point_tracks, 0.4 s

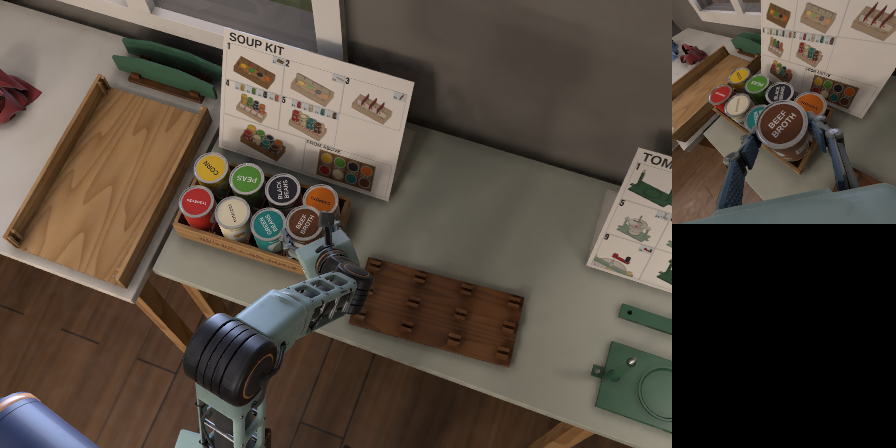R -58 9 1522, -29 -35 89, 90 -41 13, 74. Camera 1575, -6 -40 -92
0: (322.0, 250.8, 1.415)
1: (283.8, 237.6, 1.516)
2: (326.9, 217.9, 1.528)

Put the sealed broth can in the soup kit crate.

0: (320.5, 251.6, 1.431)
1: (284.9, 237.4, 1.532)
2: (323.2, 219.8, 1.543)
